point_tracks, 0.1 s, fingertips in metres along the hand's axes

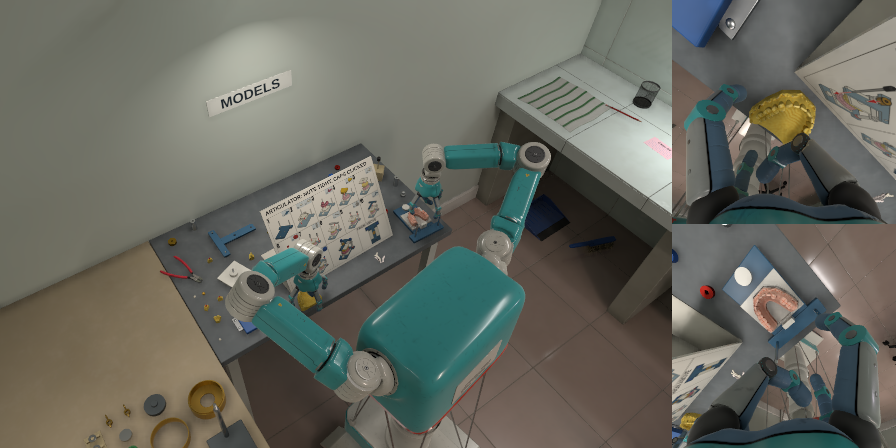R 300 -63 1823, 0 65 76, 55 64 -54, 19, tips 0 23 83, 51 0 124, 0 56 123, -51 0 123. L -86 224 1694, -2 64 76, -58 -63 52, 20, tips 0 -23 83, 58 0 123, 0 -56 123, -58 0 123. Base. Camera 1474, 2 -64 -77
0: (428.7, 179.0, 1.731)
1: (420.2, 200.7, 1.834)
2: (427.6, 208.0, 1.812)
3 thumb: (0.000, 0.023, 0.083)
4 index: (0.051, 0.000, 0.124)
5 middle: (0.000, 0.056, 0.123)
6 ring: (-0.051, 0.000, 0.123)
10: (306.6, 272.3, 1.602)
11: (304.0, 289.9, 1.704)
12: (311.1, 298.9, 1.683)
13 thumb: (0.000, -0.023, 0.083)
14 index: (0.058, 0.000, 0.123)
15 middle: (0.000, -0.056, 0.123)
16 ring: (-0.058, 0.000, 0.123)
base: (0.000, 0.000, 0.000)

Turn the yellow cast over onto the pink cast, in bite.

0: (428.8, 179.0, 1.731)
1: (420.2, 200.7, 1.834)
2: (427.7, 208.0, 1.812)
3 thumb: (0.000, 0.022, 0.083)
4 index: (0.052, 0.000, 0.124)
5 middle: (0.000, 0.057, 0.124)
10: (306.7, 275.0, 1.612)
11: (304.2, 292.3, 1.714)
12: (311.1, 301.2, 1.694)
14 index: (0.057, 0.000, 0.123)
